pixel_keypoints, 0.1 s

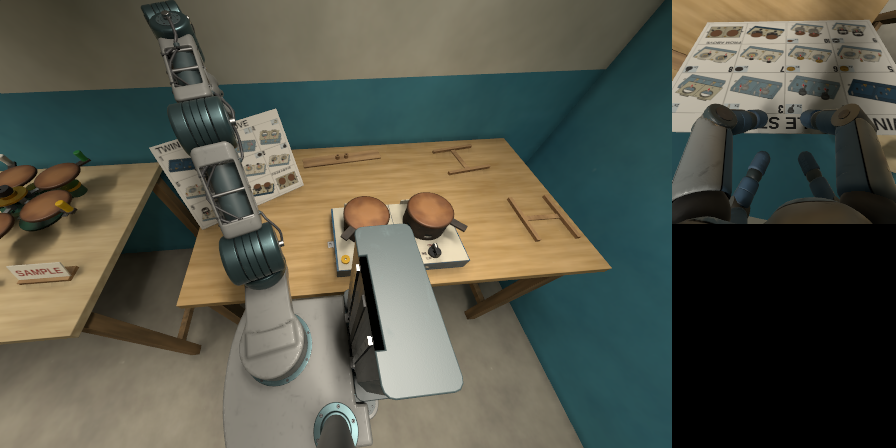R -390 -334 744, -9 40 91, -97 -24 2, 62, tips 0 -40 158, 41 0 158, 0 40 157, -40 0 157. Base. Head -96 55. Camera 709, 0 -57 -82

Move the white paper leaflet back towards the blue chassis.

R362291500393349500366339500t500500500i500500500m500500500r500500500
